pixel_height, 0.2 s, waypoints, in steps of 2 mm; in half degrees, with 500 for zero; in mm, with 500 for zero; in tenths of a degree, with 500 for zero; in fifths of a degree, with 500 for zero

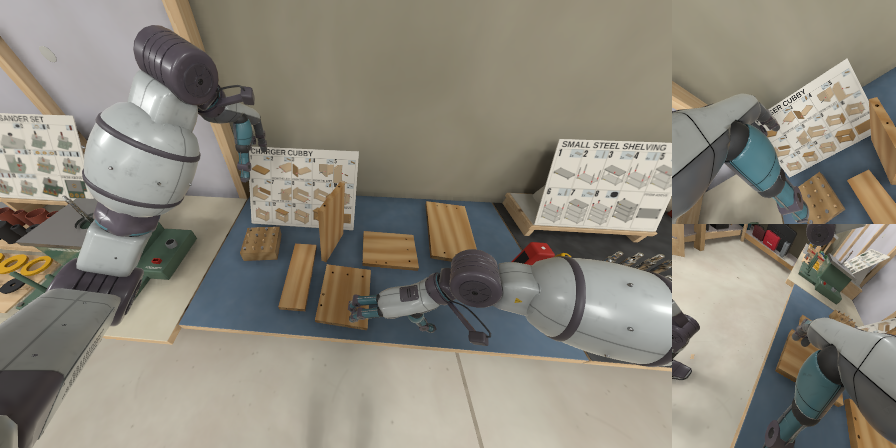R 140 594 220, -2 100 0, -99 -2 16, 119, tips 22 -39 134, 30 155 135, 6 155 136. L -212 302 529, 0 100 0, -8 0 -100, 85, tips 22 14 152, 22 -129 153, 9 -55 93. Base. Head 5 46. Camera 1436, 0 72 70, 100 0 0

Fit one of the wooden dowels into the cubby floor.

R385301441517504526500t500511510i500487511m500489510 L254158568500500500501t500500500i500500500m500500499 B500500500
